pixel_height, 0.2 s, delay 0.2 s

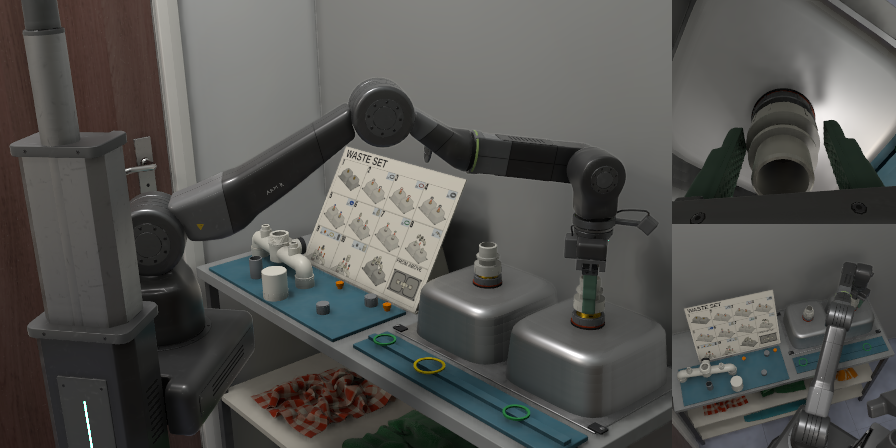R 408 626 1359, 0 100 0, -31 0 -95, 59. Base. Camera 781, -2 33 95, 100 5 0

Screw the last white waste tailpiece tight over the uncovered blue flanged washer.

R589297156500478500479
